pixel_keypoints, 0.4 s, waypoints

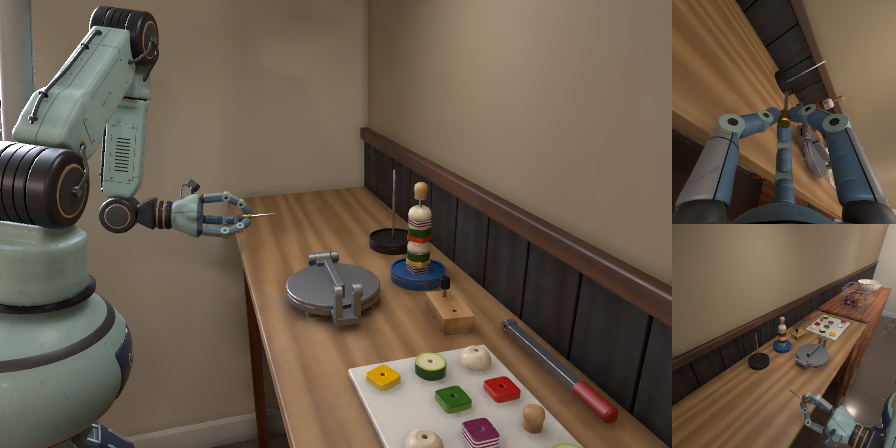R -196 -13 1143, 98 3 17, 17 -16 -97, 9, tips 0 -13 146, 13 7 146, -9 5 146. Base. Camera 1311, -2 -94 -35

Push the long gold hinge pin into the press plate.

R351486499408491502408487496t500521488i476483481m525487481 B497467500
